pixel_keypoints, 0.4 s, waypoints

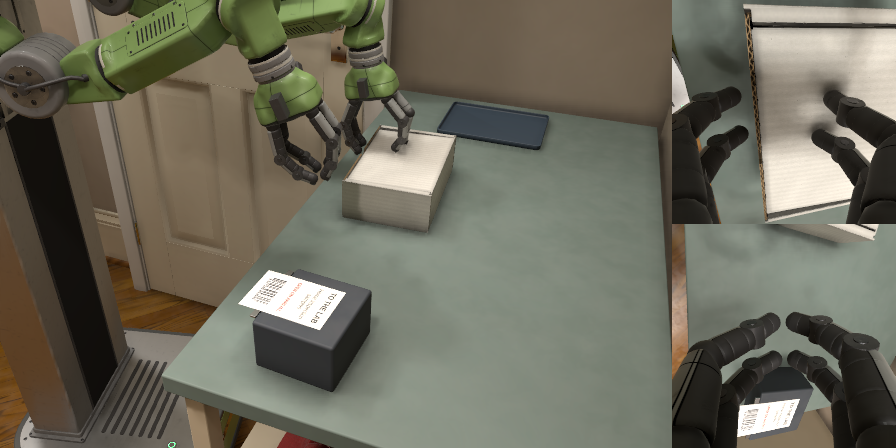R -24 -83 923, 37 80 47, 92 -25 -31, 4, tips 18 -10 147, 18 10 146, -18 10 147, -18 -10 147. L 83 -151 1171, 19 86 48, 92 2 -39, 66, tips 19 39 147, 18 -43 148, -18 -40 147, -18 33 144. Base. Camera 597, 0 -83 -55

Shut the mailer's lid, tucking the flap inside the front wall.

R450305500474418501492411499t500500500i500500500m500500500r500500500 L533272493563366495523367493t500499500i500504499m500501500r500513504 B500500500
